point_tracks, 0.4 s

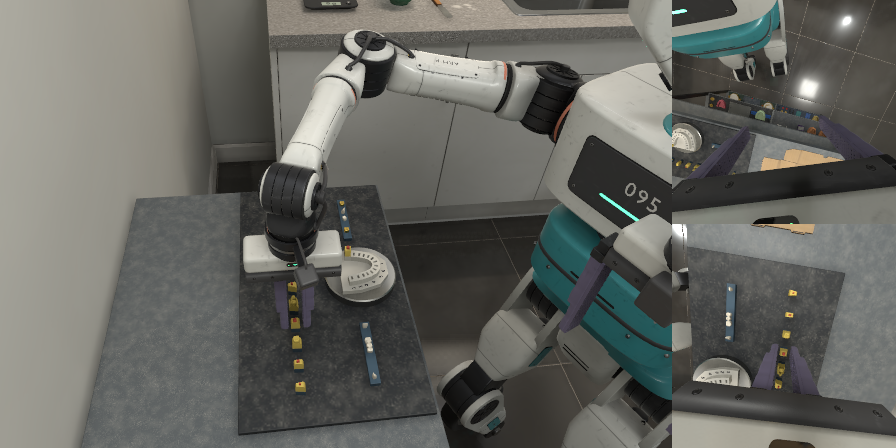R -63 145 813, -3 71 70, -99 6 -11, 22. L 305 153 558, -3 72 70, 51 61 -61, 128. Camera 1584, 3 -72 -70
0: (292.2, 265.5, 0.729)
1: (308.0, 315.4, 0.815)
2: (280.6, 317.7, 0.810)
10: (676.5, 297.1, 0.475)
11: (685.6, 425.5, 0.514)
12: (567.9, 316.6, 0.603)

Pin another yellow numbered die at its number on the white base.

0: (292.8, 272.7, 0.741)
1: (308.4, 321.1, 0.827)
2: (281.4, 323.4, 0.822)
10: (676.5, 297.1, 0.475)
11: (685.6, 425.5, 0.513)
12: (568.0, 316.6, 0.603)
